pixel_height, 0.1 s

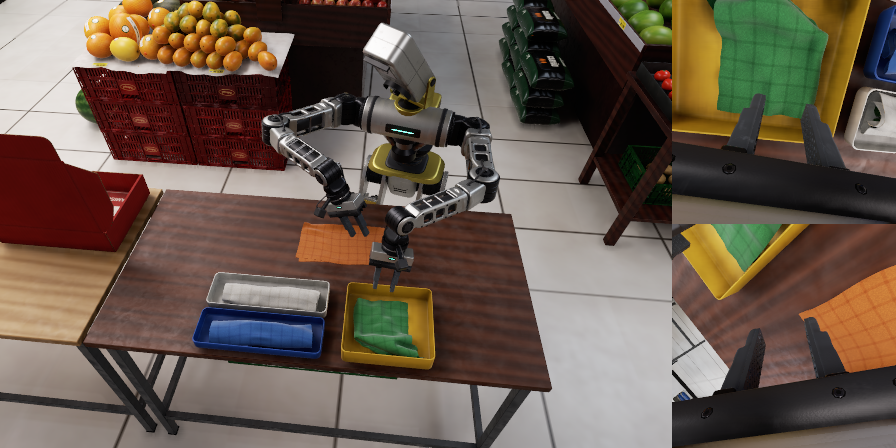R 68 980 908, 43 86 -28, -75 51 42, 40. L 133 1016 741, -14 95 -27, -98 -11 14, 36. Base. Camera 1159, 0 72 69, 100 0 0

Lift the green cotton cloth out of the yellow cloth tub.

R356226185505506484500 L386284140503499498497 B500500500
